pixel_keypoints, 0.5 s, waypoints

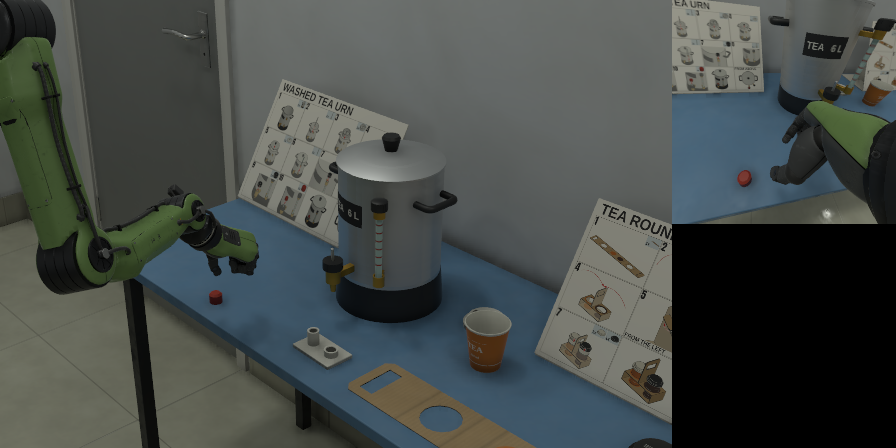R -195 84 1912, -14 62 78, 97 -9 24, 26, tips 15 18 124, 15 75 125, 7 44 74, -10 40 66. Base. Camera 1026, -1 -90 -44

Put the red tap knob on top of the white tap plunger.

R389534523374590522394585523t500500500i500500500m500500500r500500500 B500500500
